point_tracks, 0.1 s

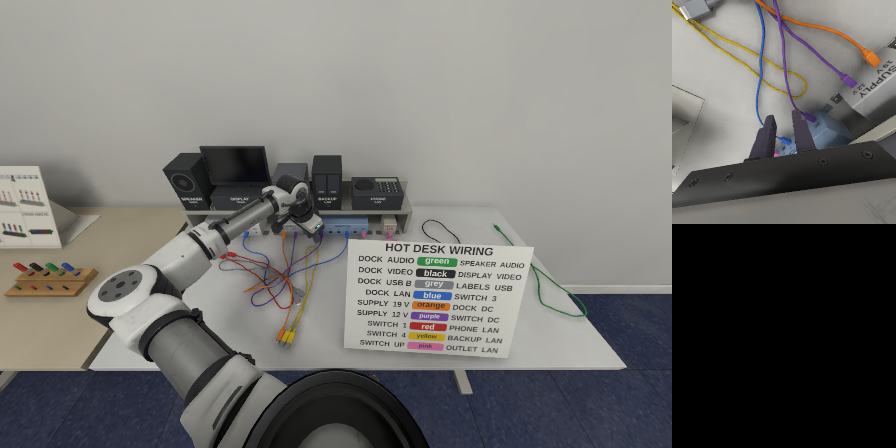R -77 44 750, 16 59 79, -73 -47 50, 23. Base. Head 0 43. Camera 649, 0 -73 -68
0: (302.2, 213.7, 0.655)
1: (316.5, 239.3, 0.740)
2: (307.9, 232.8, 0.761)
base: (0.000, 0.000, 0.000)
head: (-0.001, 0.750)

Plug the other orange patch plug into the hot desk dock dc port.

0: (295.3, 219.9, 0.634)
1: (310.7, 248.2, 0.710)
2: (305.5, 239.3, 0.738)
